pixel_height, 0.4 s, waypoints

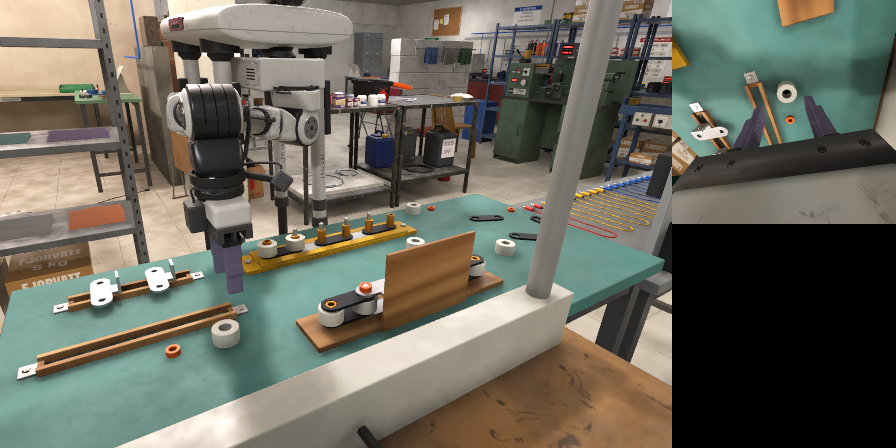R -150 290 511, 0 100 0, 51 0 -86, 55. Base. Camera 399, 1 38 92, 100 -2 0

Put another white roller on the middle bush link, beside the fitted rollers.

R227272110500500500500 B504489499
